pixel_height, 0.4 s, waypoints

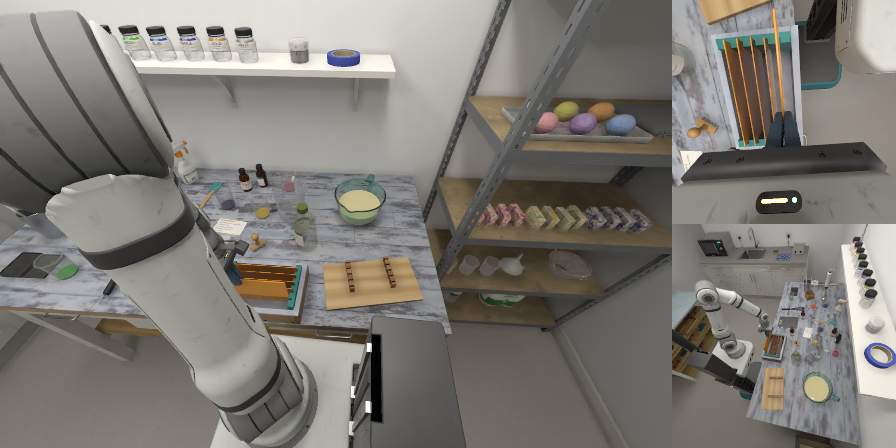R -261 582 340, 18 98 -1, -8 1 -100, 2. Base. Head -84 47. Camera 757, 0 73 68, 100 0 0

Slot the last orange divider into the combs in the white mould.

R239279173499500500498 B500500500
